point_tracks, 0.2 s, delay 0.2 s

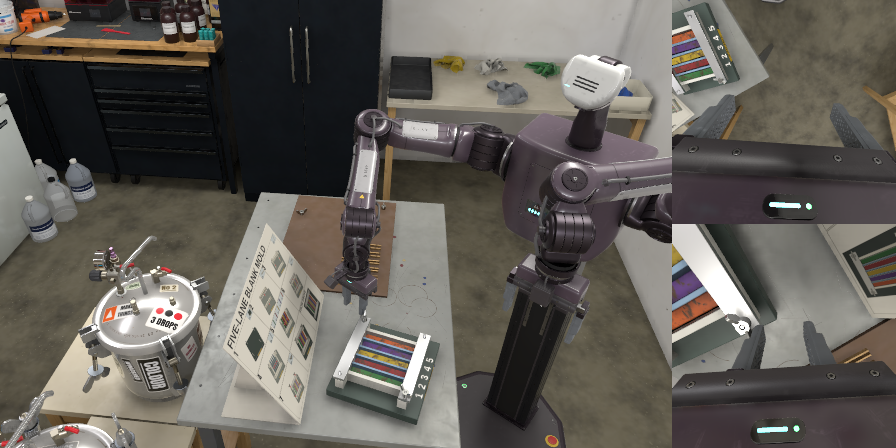R 51 220 1458, 0 78 62, -74 -42 53, 43. L 373 176 993, 1 78 62, 76 40 -51, 110. Base. Camera 1162, -1 -78 -62
0: (354.7, 271.9, 1.383)
1: (362.7, 310.0, 1.441)
2: (345.0, 298.4, 1.475)
10: (552.9, 271.0, 0.918)
11: (571.6, 336.1, 0.960)
12: (504.6, 301.4, 1.027)
base: (0.000, 0.000, 0.000)

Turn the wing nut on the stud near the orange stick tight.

0: (364.5, 278.0, 1.366)
1: (373.3, 315.2, 1.426)
2: (352.9, 305.7, 1.453)
10: (553.4, 271.2, 0.918)
11: (572.0, 336.4, 0.960)
12: (505.0, 301.6, 1.026)
